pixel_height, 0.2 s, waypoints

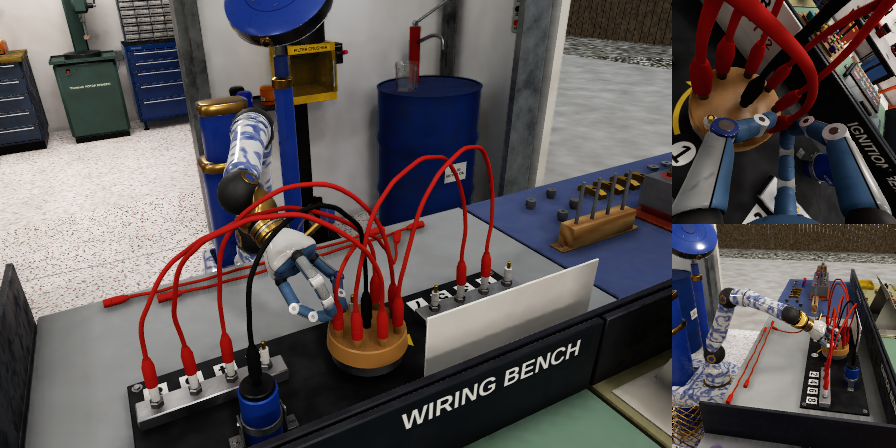R -24 460 627, 60 54 -59, -63 -13 -76, 9, tips 0 -17 145, 4 9 142, -6 8 143. Base. Camera 592, -2 45 89, 100 4 0

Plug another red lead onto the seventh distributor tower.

R332307134500500500497t500499501i500500500m500500500 B500500500
